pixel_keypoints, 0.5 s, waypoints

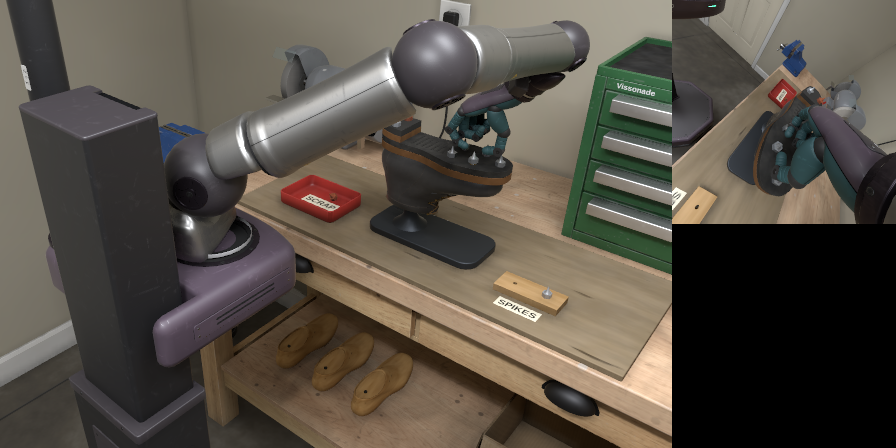R 245 -124 1172, -1 85 52, -83 -30 47, 14, tips 17 27 106, 17 67 108, 7 43 74, -10 40 66, -21 39 59. Base. Camera 727, 1 -86 -51

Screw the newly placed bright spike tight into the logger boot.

R643299503644395513625399490t500500500m500500500r500500500l501500500 B500500500
